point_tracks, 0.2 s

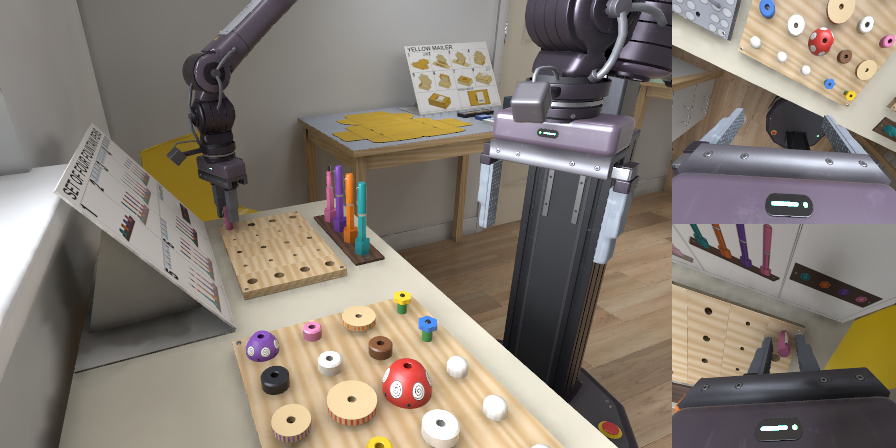R -229 -21 938, 3 91 42, -72 -27 64, 31. L 214 7 462, 4 91 42, -69 -28 67, 110. Camera 1133, -3 -91 -42
0: (218.7, 157.8, 0.888)
1: (233.7, 216.0, 0.922)
2: (220.0, 209.8, 0.955)
10: (560.4, 113.0, 0.412)
11: (483.4, 213.2, 0.505)
12: (609.1, 249.7, 0.418)

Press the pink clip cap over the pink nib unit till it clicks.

0: (218.5, 158.0, 0.887)
1: (229.1, 214.3, 0.931)
2: (223.7, 211.8, 0.944)
10: (560.5, 113.1, 0.412)
11: (483.3, 213.3, 0.505)
12: (609.1, 249.9, 0.418)
